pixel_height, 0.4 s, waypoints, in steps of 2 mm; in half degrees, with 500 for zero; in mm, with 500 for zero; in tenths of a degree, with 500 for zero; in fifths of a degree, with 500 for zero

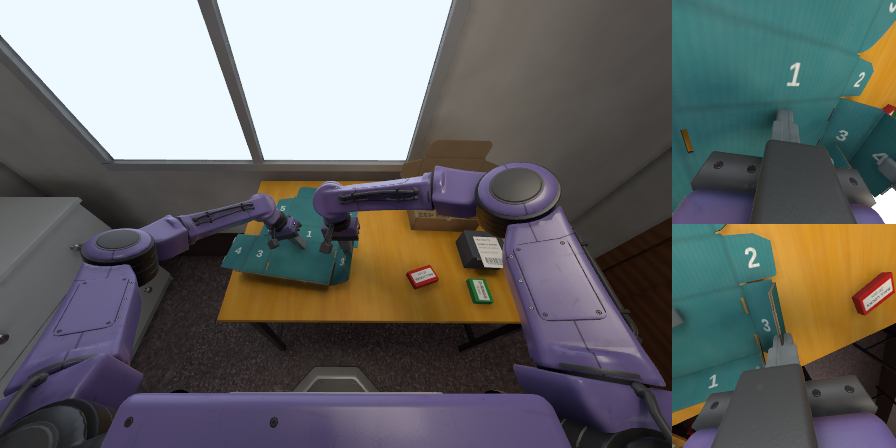R 36 579 363, 23 97 -4, 96 -23 -16, 2. L -121 681 442, 50 86 -7, 85 -51 -13, 0. Base. Head 0 52. Camera 1457, 0 79 62, 100 0 0

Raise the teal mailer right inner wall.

R344246439500500500516 L302245383500500501501 B500500500
